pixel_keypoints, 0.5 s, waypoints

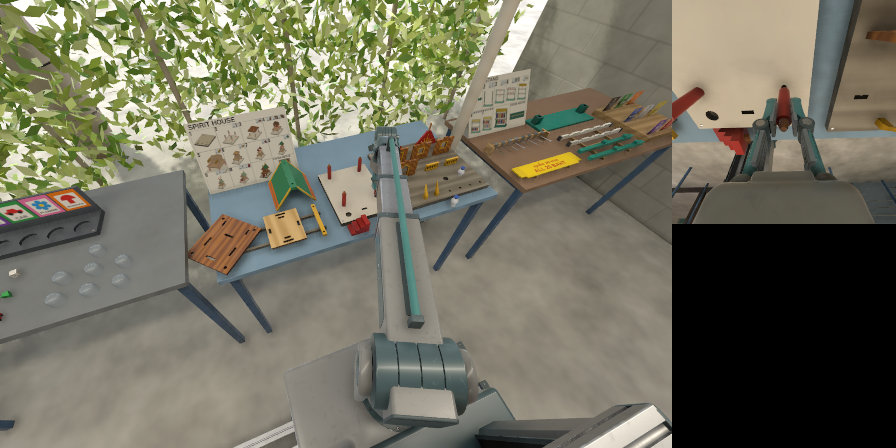R 173 -165 1091, 0 62 79, 94 -27 21, 16. Base. Camera 832, 0 -61 -79

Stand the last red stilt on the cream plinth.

R544410509538444510542442507
